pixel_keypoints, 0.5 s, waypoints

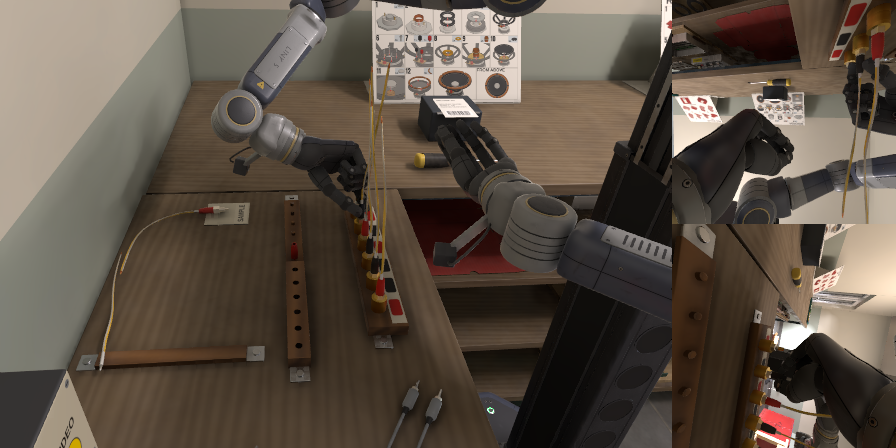R 38 -29 815, 58 81 -7, 65 -40 64, 0, tips 14 35 124, 16 57 126, 7 43 67, -10 40 59, -21 40 54. L 159 -128 733, -44 -82 37, -37 -21 -91, 0, tips 15 -41 123, 22 -51 126, 4 -50 125, -12 -51 122, -27 -53 109. Base. Camera 493, 3 -83 -56

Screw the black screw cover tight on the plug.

R534374537517471513532474494t504509497i501490497m500501496r499502498l500501499 L652465501606363501608370501t500498500i499503499m499501500r500500500l500500500 B500500500
